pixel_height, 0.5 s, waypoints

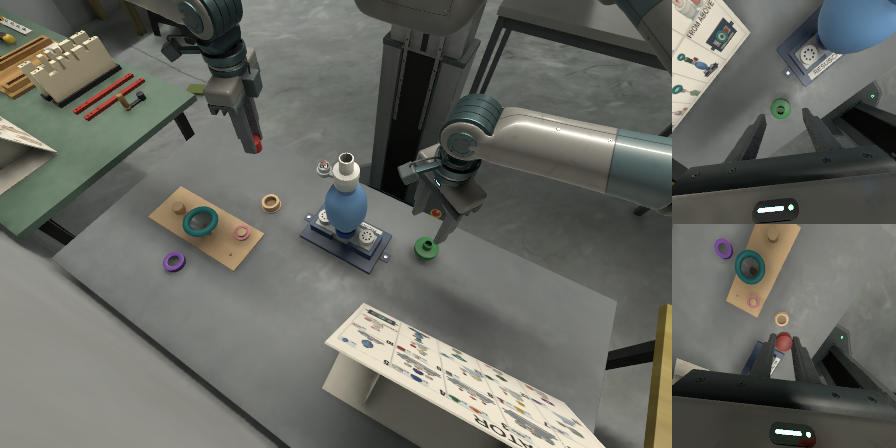R -186 484 497, -1 100 0, 19 0 98, 29. L 180 576 346, 0 100 1, -44 0 90, 68. Base. Camera 713, -2 86 52, 100 2 0

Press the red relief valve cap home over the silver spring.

R299137291500486499471 L431237079499497500500 B500500500
